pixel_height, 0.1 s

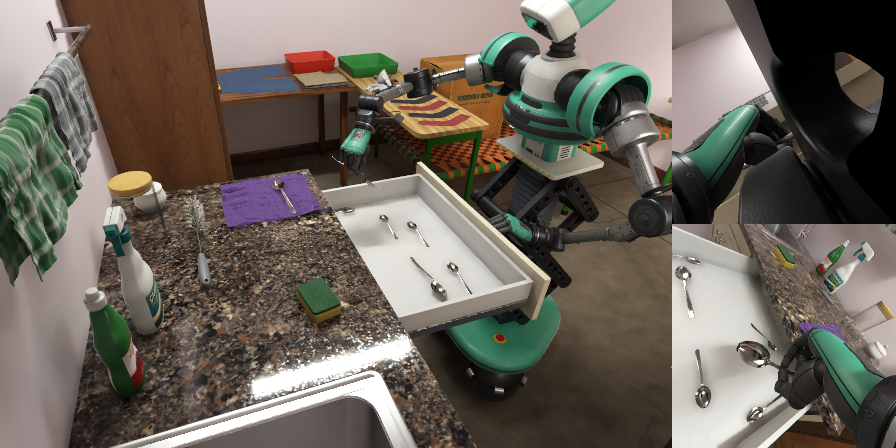R 63 640 1190, -3 100 -6, -45 -7 -89, 0, tips 18 37 107, 19 51 108, 6 45 62, -10 43 56, -22 42 50. L 453 797 1095, -88 46 8, 46 89 -4, 0, tips 17 -45 123, 20 -54 125, 5 -41 120, -13 -47 121, -27 -52 109. Base. Camera 826, -1 57 82, 100 1 0

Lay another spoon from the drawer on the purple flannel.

R355171198499512498500t501505497i500497499m500500500r500499500l500500500 L482231032500500500500t499470483i499523488m500502499r500500500l501501500 B500500500
